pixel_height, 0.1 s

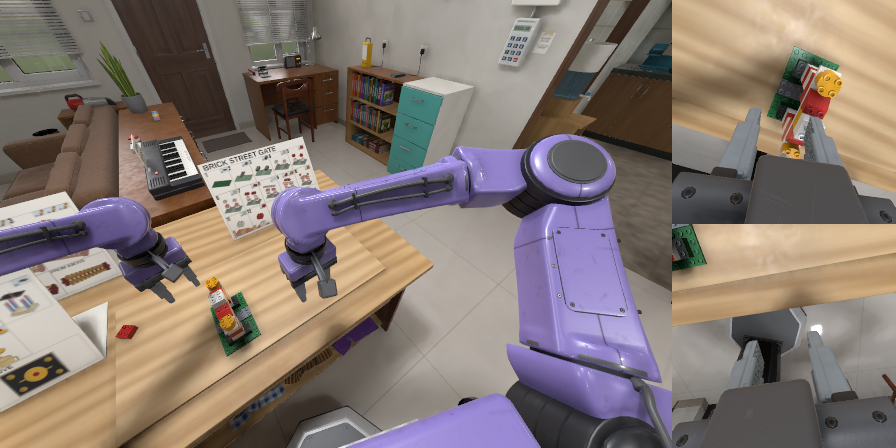R -50 431 246, 0 100 0, 80 0 59, 45. L -351 459 260, 0 100 1, 68 -1 73, 45. Base. Camera 672, 0 70 71, 100 0 0

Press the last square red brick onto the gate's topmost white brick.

R311286241500500500500 L148296187499470500500 B500500500
